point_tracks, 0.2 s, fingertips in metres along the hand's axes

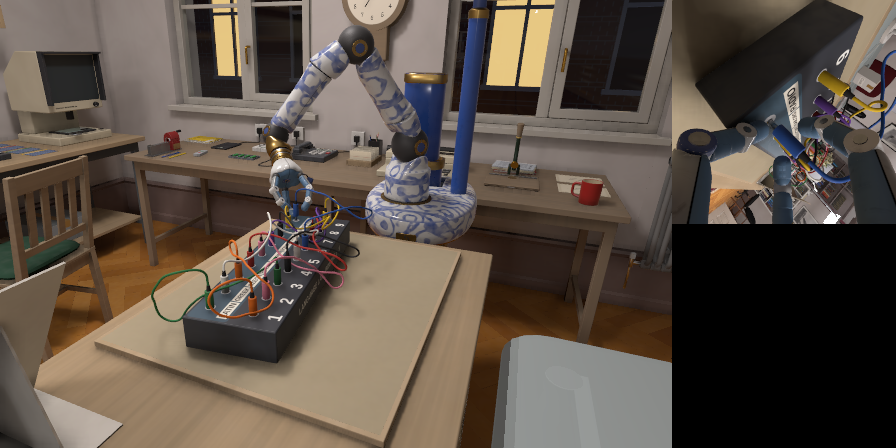R -107 -39 1137, 26 84 -47, 26 -53 -81, 33, tips 0 -25 145, 23 10 147, -22 11 142. Base. Camera 478, 1 -93 -36
0: (283.9, 170.8, 1.194)
1: (291.5, 213.5, 1.158)
2: (295.3, 201.8, 1.115)
3 thumb: (0.000, -0.025, 0.145)
4 index: (0.023, 0.010, 0.147)
5 middle: (-0.022, 0.011, 0.142)
base: (0.000, 0.000, 0.000)

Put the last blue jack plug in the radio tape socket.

0: (283.9, 171.1, 1.195)
1: (291.2, 214.5, 1.163)
2: (295.5, 201.3, 1.114)
3 thumb: (0.000, -0.039, 0.149)
4 index: (0.020, 0.009, 0.147)
5 middle: (-0.022, 0.010, 0.143)
